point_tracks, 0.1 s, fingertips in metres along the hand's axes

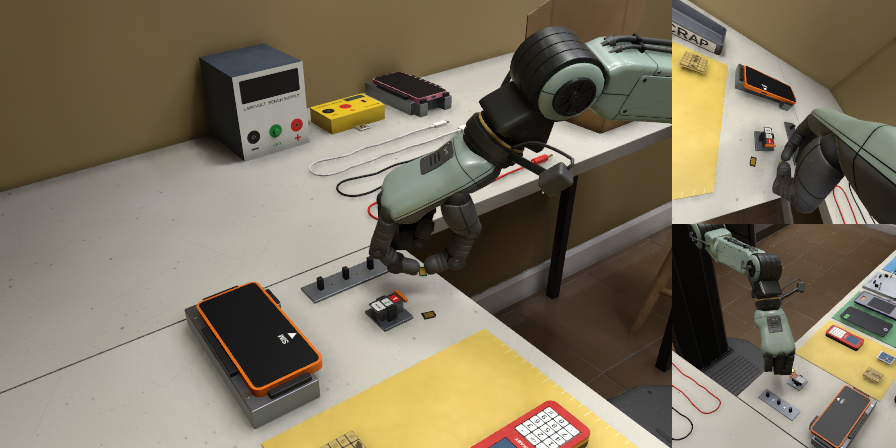R 98 55 720, 5 81 58, -100 0 9, 0, tips 22 43 129, 25 66 131, 8 52 86, -14 49 77. Camera 461, -6 -85 -52
0: (422.4, 182.5, 0.650)
1: (428.1, 270.4, 0.719)
2: (410.7, 270.2, 0.721)
3 thumb: (0.022, 0.043, 0.129)
4 index: (0.025, 0.066, 0.131)
5 middle: (0.008, 0.052, 0.086)
6 ring: (-0.014, 0.049, 0.077)

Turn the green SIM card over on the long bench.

0: (411.6, 186.4, 0.648)
1: (415.7, 264.6, 0.730)
2: (398.7, 265.3, 0.731)
3 thumb: (0.023, 0.045, 0.128)
4 index: (0.025, 0.064, 0.130)
